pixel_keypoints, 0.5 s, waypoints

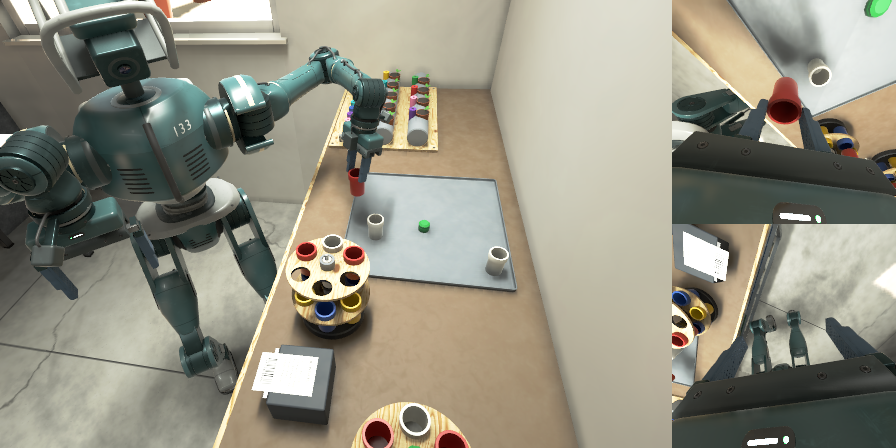R -349 79 593, 6 72 69, -88 36 -30, 110. L 53 -134 987, -11 78 62, 53 57 -63, 45. Base. Camera 777, -6 -72 -69

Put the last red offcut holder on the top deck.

R236490501 L506367319516449335495442315 B500500500
